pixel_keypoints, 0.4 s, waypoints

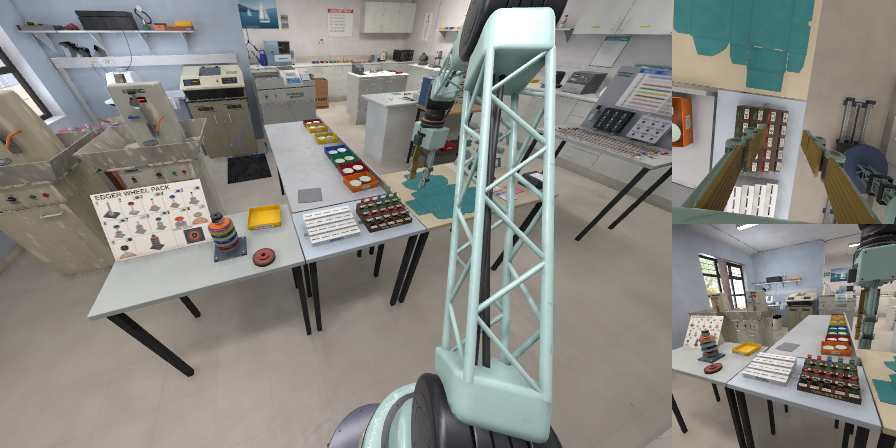R 381 -212 1046, 0 76 65, 33 62 -72, 70. Camera 786, 0 -76 -65

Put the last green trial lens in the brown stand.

done
